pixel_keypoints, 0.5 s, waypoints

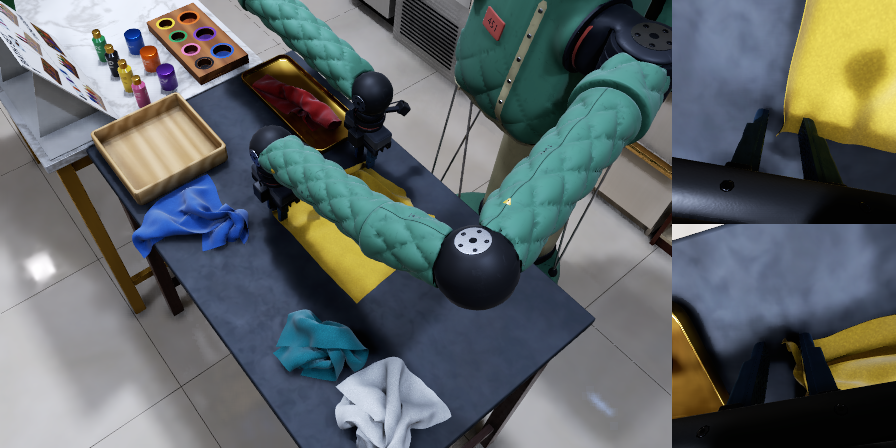R 67 -155 1451, -3 55 84, 61 67 -42, 30. L -129 -33 1362, -3 54 84, 61 68 -41, 31. Base. Camera 1104, 0 -58 -81

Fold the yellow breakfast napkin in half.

R526339504513376506528400506 L433417505441477506426450506 B500500500
